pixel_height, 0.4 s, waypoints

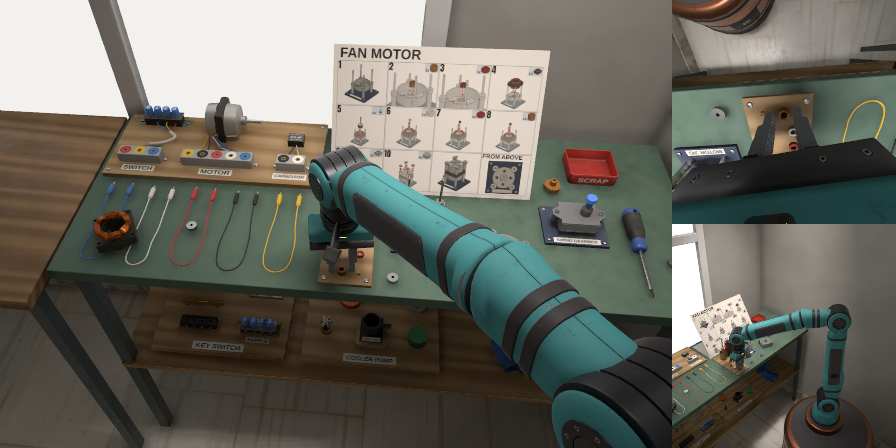R 0 848 655, 0 100 0, -100 0 -5, 26. Camera 882, -1 75 67, 100 1 0

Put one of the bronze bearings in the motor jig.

R341267026500500500500
